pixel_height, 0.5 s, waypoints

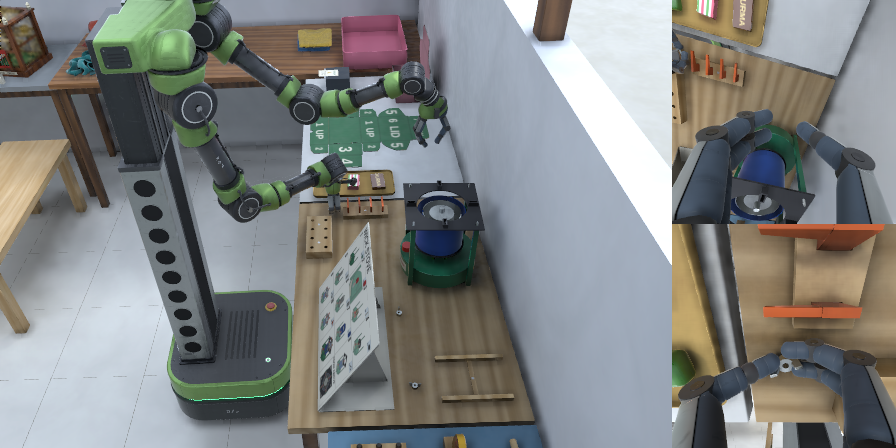R -56 1320 1629, 0 100 0, 11 0 -99, 6, tips 0 -13 128, 12 6 129, -12 14 130. L 265 1038 1613, 0 100 0, 98 0 18, 26, tips 0 23 145, 12 -21 147, -12 -21 146. Base. Camera 1327, -2 65 76, 100 4 0

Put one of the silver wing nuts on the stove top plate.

R332204024500500501494t500502500i500500500m500496498 L429139290500500500501t500500500i500500500m500500500 B500500500
